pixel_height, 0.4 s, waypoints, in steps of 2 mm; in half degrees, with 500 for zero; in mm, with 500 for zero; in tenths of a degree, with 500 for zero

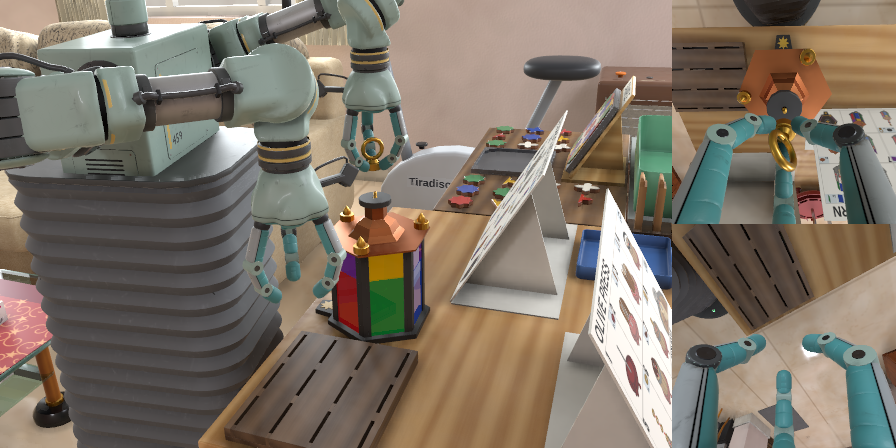R -70 392 734, 0 100 0, 15 0 -99, 44, tips 0 -30 147, 26 15 147, -26 15 147. L 41 354 1067, 0 100 1, -12 -1 99, 19, tips 0 17 146, 16 -9 146, -15 -9 145. Base. Camera 1412, -2 40 92, 100 6 0

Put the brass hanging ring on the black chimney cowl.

R295281510500500500501t500501500i500500500m500500500 L374181510500500500486t500490495i488510493m512505494 B500500500
